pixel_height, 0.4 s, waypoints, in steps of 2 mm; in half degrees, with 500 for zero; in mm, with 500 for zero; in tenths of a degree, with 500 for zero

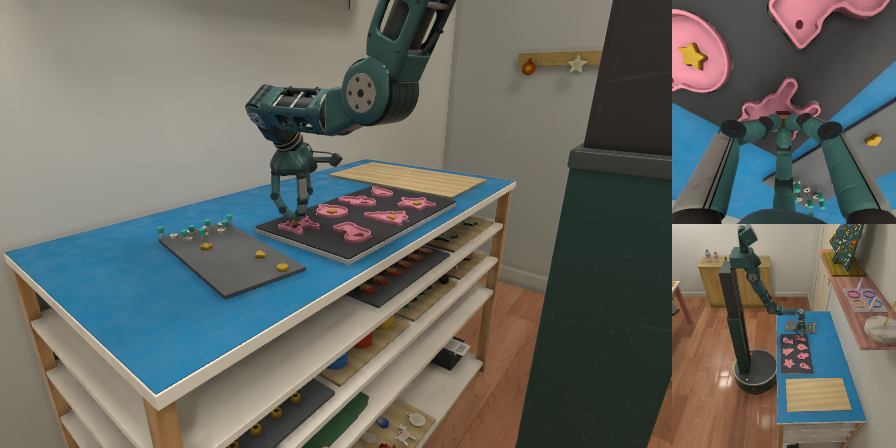R -91 287 856, 0 100 0, -54 0 -84, 5, tips 0 -12 152, 9 5 153, -9 5 153. Base. Camera 1115, 0 34 94, 100 1 0

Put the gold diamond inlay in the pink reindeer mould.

R295216410500500500495t500505498i491495495m509495495 B500500500
